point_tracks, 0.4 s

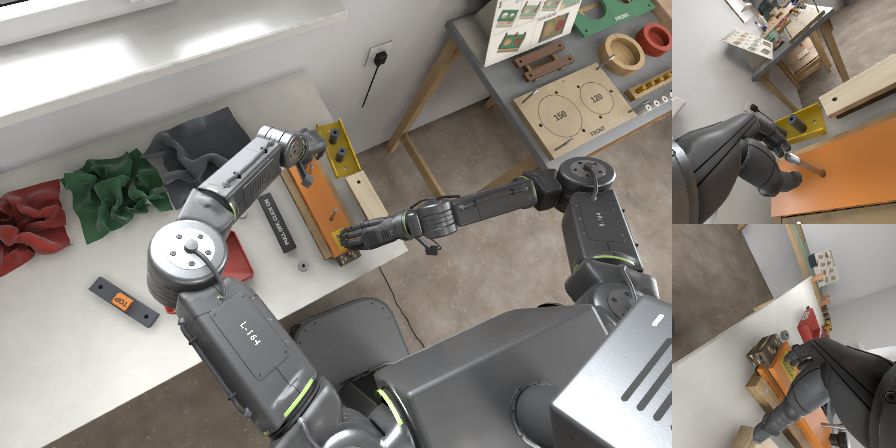R 65 28 854, -35 -7 93, -86 42 -29, 81, tips 12 -11 103, 17 87 105, 3 89 105, -11 90 102, -23 88 86. L -61 -155 854, -15 26 95, -68 67 -30, 28, tips 13 -19 105, 18 -59 105, 4 -59 105, -11 -60 102, -23 -62 92. Base. Camera 866, 15 -27 -95
0: (386.0, 240.7, 0.742)
1: (378.9, 226.0, 0.869)
2: (344.2, 243.8, 0.840)
3: (0.012, -0.011, 0.103)
4: (0.017, 0.087, 0.105)
5: (0.003, 0.089, 0.105)
6: (-0.011, 0.090, 0.102)
7: (-0.023, 0.088, 0.086)
10: (314.8, 134.2, 0.739)
11: (302.9, 165.3, 0.847)
12: (316.7, 153.1, 0.861)
13: (0.013, -0.019, 0.105)
14: (0.018, -0.059, 0.105)
15: (0.004, -0.059, 0.105)
16: (-0.011, -0.060, 0.102)
17: (-0.023, -0.062, 0.092)
base: (0.000, 0.000, 0.000)

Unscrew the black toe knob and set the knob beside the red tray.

0: (383.8, 240.9, 0.750)
1: (377.2, 226.3, 0.874)
2: (345.7, 242.5, 0.851)
3: (0.012, -0.010, 0.103)
4: (0.022, 0.075, 0.107)
7: (-0.024, 0.088, 0.086)
10: (316.3, 135.6, 0.740)
11: (304.6, 166.7, 0.847)
12: (318.0, 154.8, 0.861)
13: (0.012, -0.019, 0.105)
14: (0.017, -0.059, 0.105)
15: (0.003, -0.059, 0.105)
16: (-0.011, -0.061, 0.102)
